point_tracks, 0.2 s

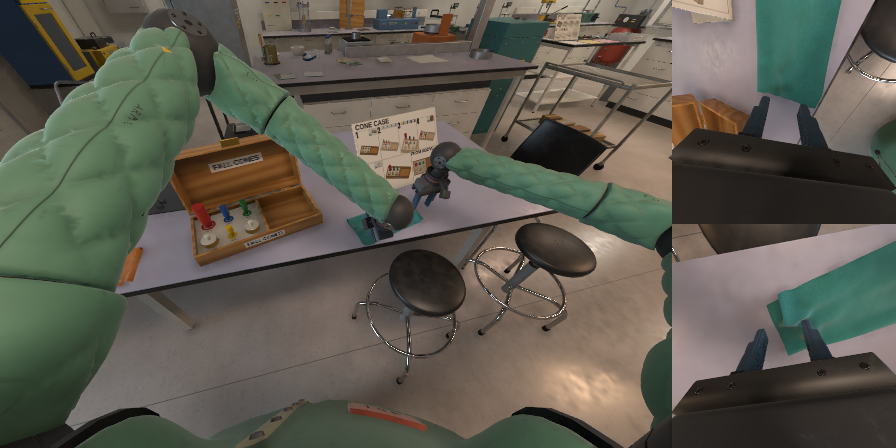R 318 -74 840, -6 62 79, -95 20 -24, 48. L 108 7 748, -17 17 97, 25 96 -12, 40. Base. Head 0 46. Camera 625, 0 -69 -72
0: (432.9, 178.5, 0.745)
1: (427.6, 201.5, 0.848)
2: (412.0, 204.8, 0.832)
10: (380.7, 218.4, 0.632)
11: (369.7, 233.9, 0.744)
12: (365.0, 216.6, 0.752)
base: (0.000, 0.000, 0.000)
head: (-0.001, 0.798)

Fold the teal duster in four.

0: (432.3, 178.7, 0.745)
1: (428.7, 203.6, 0.841)
2: (410.7, 202.7, 0.839)
10: (379.2, 206.3, 0.632)
11: (370.5, 227.8, 0.738)
12: (366.7, 210.8, 0.754)
